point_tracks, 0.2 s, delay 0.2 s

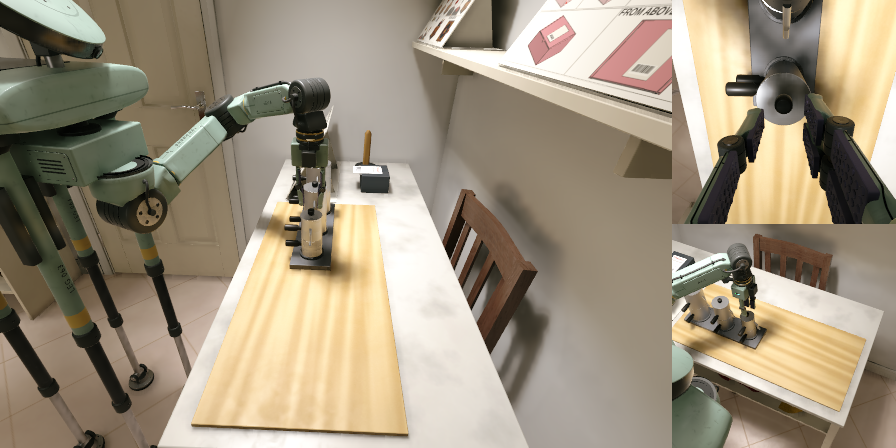R -63 -65 847, -2 86 52, 100 3 0, 34. Base. Camera 584, 3 -86 -52
0: (309.3, 151.1, 0.785)
1: (299.3, 196.8, 0.847)
2: (320.7, 197.4, 0.847)
base: (0.000, 0.000, 0.000)

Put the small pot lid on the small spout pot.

0: (305.4, 140.8, 0.697)
1: (286.6, 192.4, 0.759)
2: (326.4, 193.6, 0.759)
